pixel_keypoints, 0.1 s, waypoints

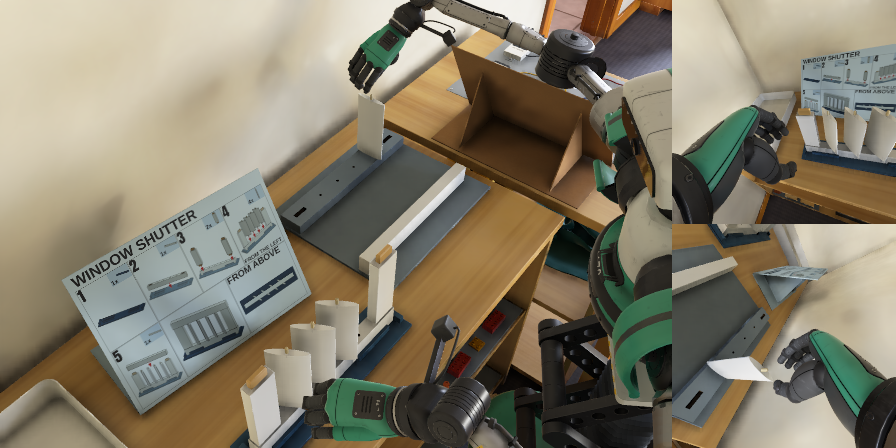R 79 -325 1590, -30 48 82, -59 59 -56, 26, tips 11 27 124, 21 67 126, 4 67 126, -13 70 122, -27 73 109. L 12 252 957, -15 38 91, 98 20 8, 44, tips 12 -17 124, 21 -76 126, 4 -77 125, -12 -77 121, -28 -79 109. Base. Camera 1174, 0 -69 -72

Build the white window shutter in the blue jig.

R551241505539286506527302504t500500500i501499500m501501499l500500500 L523749499532775500483762499t500501500i500500500m499500500r500501500l501500500 B500500500
